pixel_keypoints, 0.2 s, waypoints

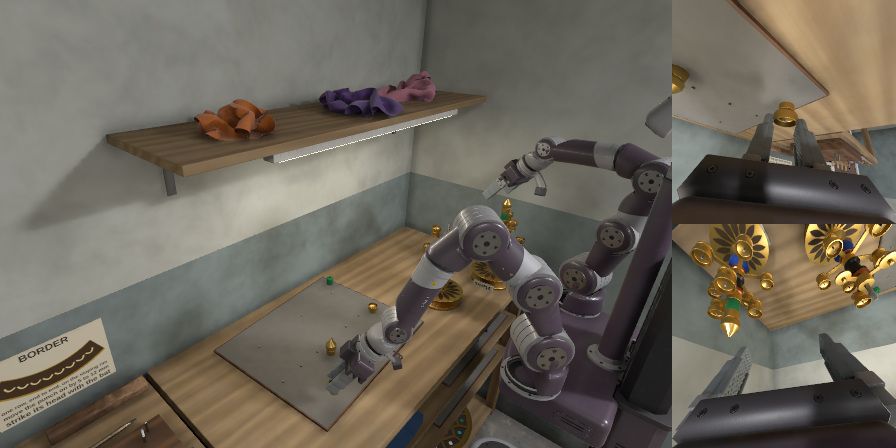R 530 -106 1323, -35 49 80, -83 22 -50, 94. L -5 377 969, -62 69 36, -5 43 -90, 30. Base. Camera 843, 2 -90 -43

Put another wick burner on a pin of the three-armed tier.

R686418500670446500648455500 L542663510508714520510695510
